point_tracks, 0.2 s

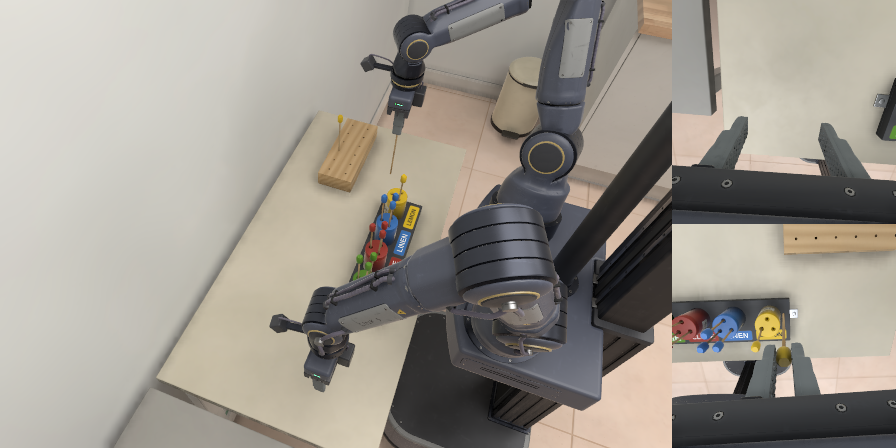R 145 -228 1083, -2 59 81, 30 -77 57, 14. L -16 272 889, -2 59 80, 35 -75 56, 70. Base. Camera 1023, 2 -60 -80
0: (404.6, 82.1, 0.986)
1: (395.7, 129.9, 1.073)
2: (399.0, 120.4, 1.092)
10: (327.1, 340.9, 0.792)
11: (334.9, 344.3, 0.914)
12: (318.0, 387.7, 0.863)
base: (0.000, 0.000, 0.000)

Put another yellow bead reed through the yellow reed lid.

0: (407.5, 93.1, 0.970)
1: (399.0, 140.4, 1.057)
2: (401.8, 131.8, 1.074)
10: (327.0, 340.9, 0.792)
11: (334.9, 344.3, 0.914)
12: (318.0, 387.7, 0.864)
